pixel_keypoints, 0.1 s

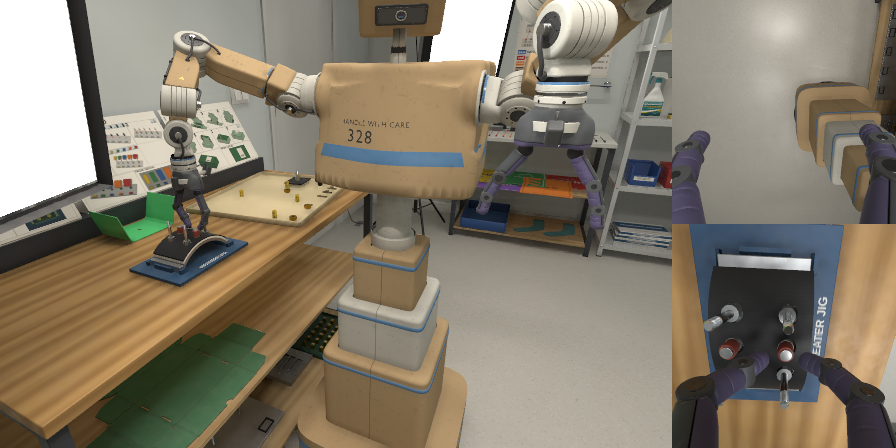R -373 -1 1013, 2 92 38, 90 15 -41, 25, tips 0 -21 146, 0 20 147. L 291 -17 556, 2 92 38, -90 -15 41, 126, tips 0 75 146, 0 -74 147. Base. Camera 485, -2 -93 -38

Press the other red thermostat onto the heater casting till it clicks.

R351435502351499503366503500t500500500i500500500 L715354500646471500758492500
